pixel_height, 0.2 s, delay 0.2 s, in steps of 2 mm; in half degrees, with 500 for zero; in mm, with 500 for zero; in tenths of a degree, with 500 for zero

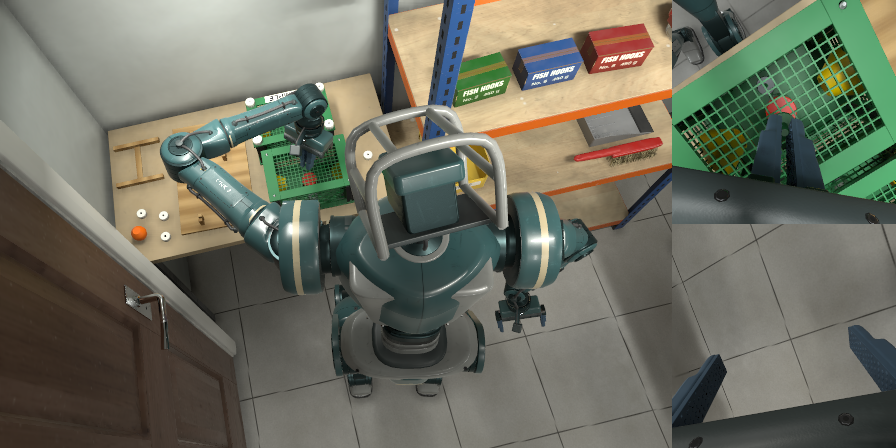R 469 1770 404, 25 92 -29, -97 24 -8, 110. L -141 1276 706, -13 97 -20, -84 0 54, 7. Base. Camera 2205, -5 92 39, 100 5 0

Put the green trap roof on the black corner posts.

L306164460500500500493 B500500500
